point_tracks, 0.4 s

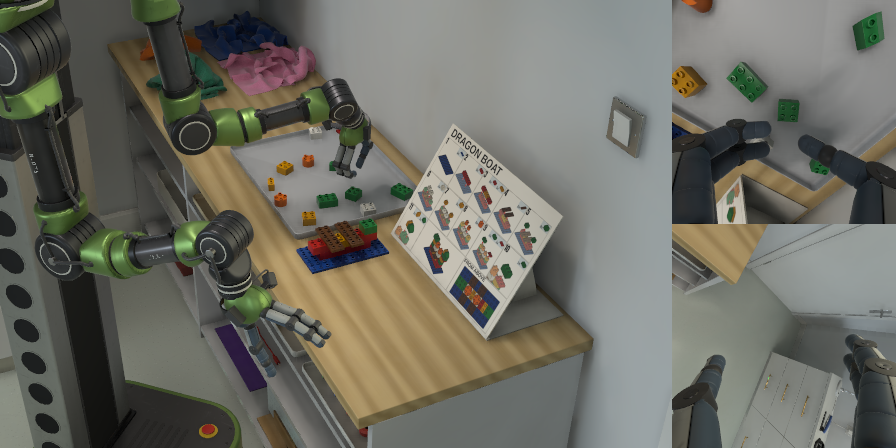R -72 219 1697, 68 72 11, 61 -47 -64, 126, tips 0 -75 146, 12 74 147, -12 74 147. L 45 -127 2441, 0 84 55, 55 -46 69, 26, tips 0 22 129, 12 -20 130, -12 -21 130. Base. Camera 2106, 0 -83 -56
0: (244.0, 301.5, 1.683)
1: (268.6, 368.2, 1.744)
2: (318.4, 334.9, 1.650)
3: (0.000, -0.075, 0.146)
4: (0.012, 0.074, 0.147)
5: (-0.012, 0.074, 0.147)
10: (353.6, 127.2, 2.375)
11: (358.3, 166.9, 2.457)
12: (348.2, 174.8, 2.425)
13: (0.000, 0.022, 0.129)
14: (0.012, -0.020, 0.130)
15: (-0.012, -0.021, 0.130)
base: (0.000, 0.000, 0.000)

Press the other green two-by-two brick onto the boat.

0: (244.0, 301.6, 1.683)
1: (268.6, 368.3, 1.743)
2: (318.4, 335.0, 1.650)
10: (353.2, 131.1, 2.386)
11: (357.8, 170.2, 2.469)
12: (347.9, 178.3, 2.437)
15: (-0.012, -0.020, 0.130)
base: (0.000, 0.000, -0.001)
